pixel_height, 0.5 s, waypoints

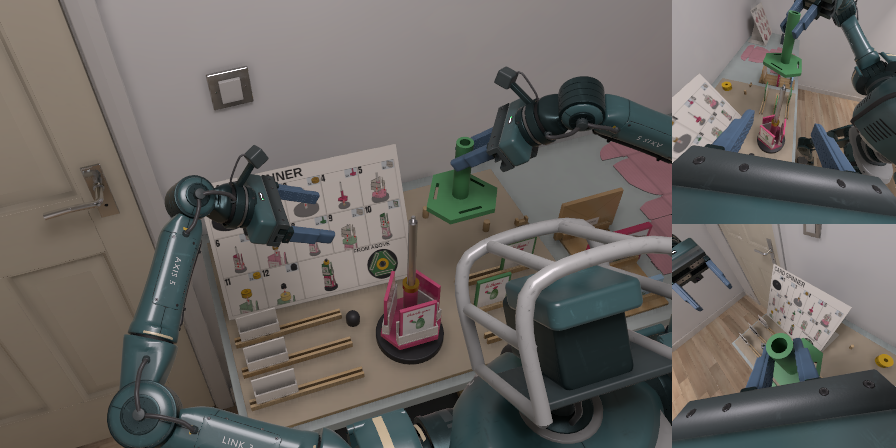R 160 736 836, -73 64 25, 32 0 95, 27. L -76 771 748, 84 48 26, 29 1 -96, 80. Base. Camera 1202, -4 73 69, 100 6 0

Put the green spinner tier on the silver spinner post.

R420161490500500500473 L317215431
